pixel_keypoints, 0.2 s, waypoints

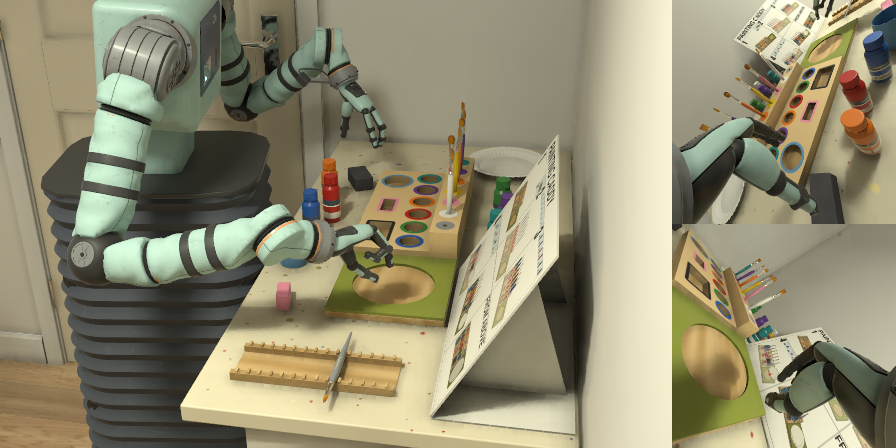R 70 71 1415, 56 70 44, 69 -69 22, 10, tips 13 23 104, 12 56 105, 5 36 62. L 50 -179 1870, 3 90 44, -73 -27 62, 80, tips 12 7 104, 18 -85 105, 3 -85 105. Base. Camera 780, -3 -90 -44

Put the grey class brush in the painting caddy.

R500497480529590486546571484t500500500i500500500m500500500 L522287500506363499540377501t500500500i500500500m500500500 B500500500
